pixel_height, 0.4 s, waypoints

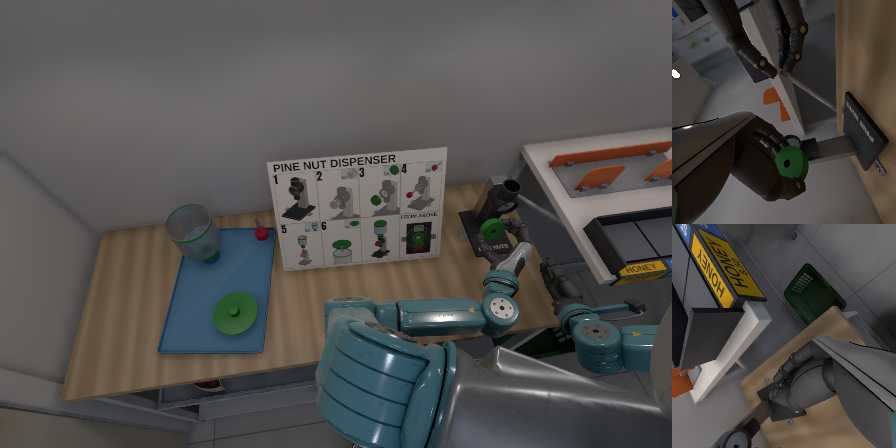R 461 732 360, -14 0 99, 38 92 5, 7, tips 15 36 124, 21 58 125, 4 58 125. L 346 705 434, -20 30 93, -90 32 -30, 44, tips 15 -16 124, 21 -75 125, 5 -75 125. Base. Camera 836, -2 84 55, 100 3 0

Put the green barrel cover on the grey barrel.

R564282090500500500501t500500500i500500500 L512226139527509515485t502470492i499521495m501511497 B500500500
